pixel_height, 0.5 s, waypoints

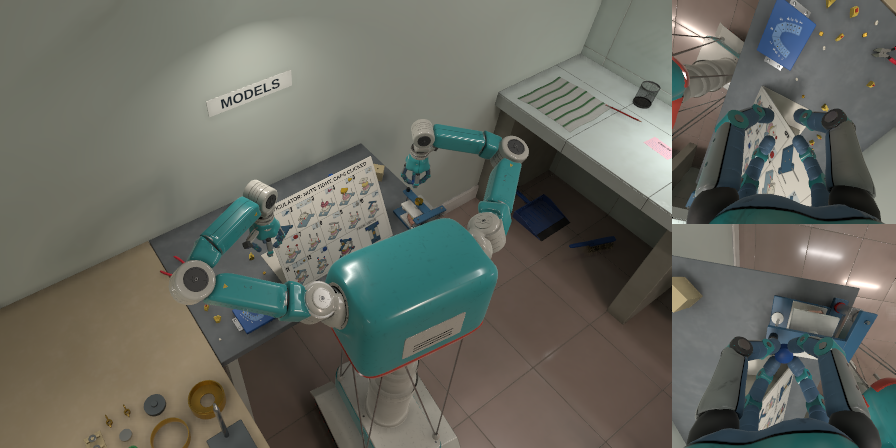R 288 1316 1300, 0 100 1, -3 1 -100, 16, tips 0 -15 122, 15 0 121, 0 15 121, -15 0 121. L -180 1244 959, 0 100 0, -94 0 -33, 34, tips 0 23 123, 24 0 123, 0 -24 123, -23 0 124. Base. Camera 1474, 1 77 64, 100 -2 0

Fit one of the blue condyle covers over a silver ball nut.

R440195157500502500485t500503498i495500498m500495498r506500498 L266246230500500500499t500499500i500500500m500500500r500500500 B500500500
